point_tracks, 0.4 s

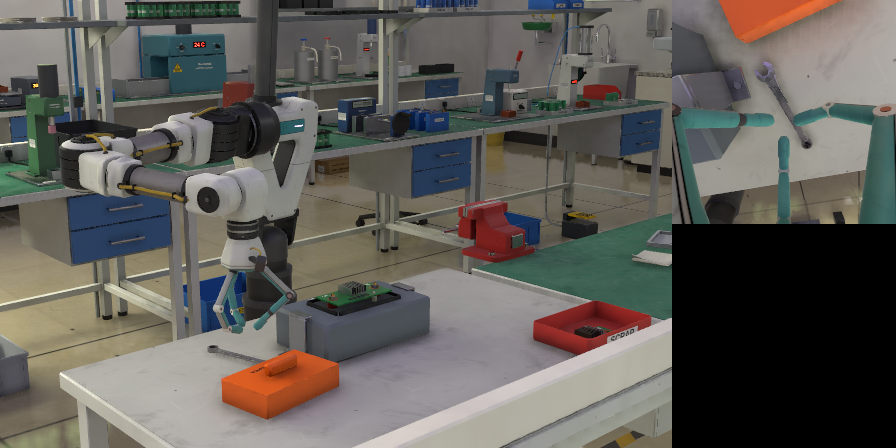R -171 220 1799, 1 97 23, -100 0 4, 28, tips 0 -20 168, 17 10 168, -18 10 168. Base. Camera 671, -1 -97 -23
0: (243.5, 278.1, 1.772)
1: (257.8, 338.6, 1.798)
2: (233.0, 338.4, 1.800)
3: (0.000, -0.020, 0.168)
4: (0.017, 0.010, 0.168)
5: (-0.018, 0.010, 0.168)
base: (0.000, 0.000, 0.000)

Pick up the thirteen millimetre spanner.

0: (243.7, 296.1, 1.778)
1: (258.5, 355.9, 1.805)
2: (233.7, 355.9, 1.807)
